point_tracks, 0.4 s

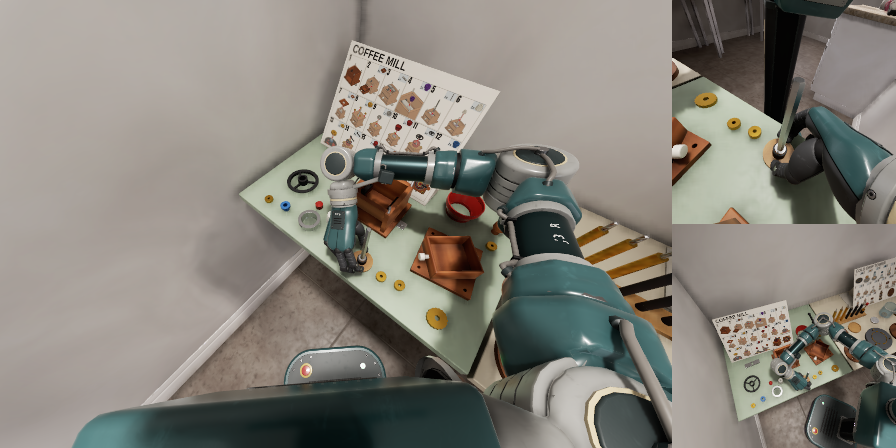R 59 80 536, 42 64 64, -42 76 -50, 36, tips 15 21 124, 24 72 126, 7 72 125, -10 40 66, -21 39 60. Base. Camera 517, 0 -54 -84
0: (339.6, 224.3, 0.459)
1: (364.0, 247.0, 0.549)
2: (355.5, 266.5, 0.522)
3: (0.015, 0.021, 0.124)
4: (0.024, 0.072, 0.126)
5: (0.007, 0.072, 0.125)
6: (-0.010, 0.040, 0.066)
7: (-0.021, 0.039, 0.060)
base: (0.000, 0.000, 0.000)

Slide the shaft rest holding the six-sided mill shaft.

0: (339.7, 224.7, 0.460)
1: (363.2, 249.1, 0.547)
2: (356.6, 264.5, 0.526)
3: (0.015, 0.028, 0.124)
4: (0.024, 0.064, 0.126)
5: (0.006, 0.066, 0.125)
